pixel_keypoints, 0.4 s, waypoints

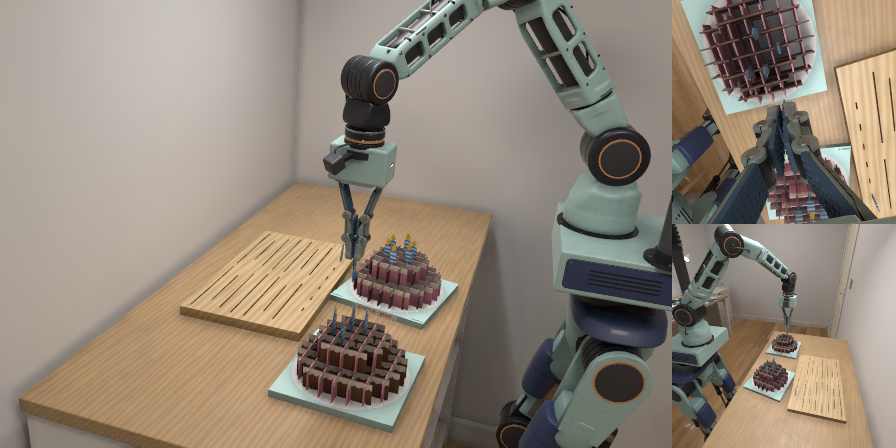R 32 39 1107, -7 92 39, -94 -19 29, 1. Base. Camera 669, 6 -92 -37

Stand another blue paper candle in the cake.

R531472418529581421519578420 B500500500
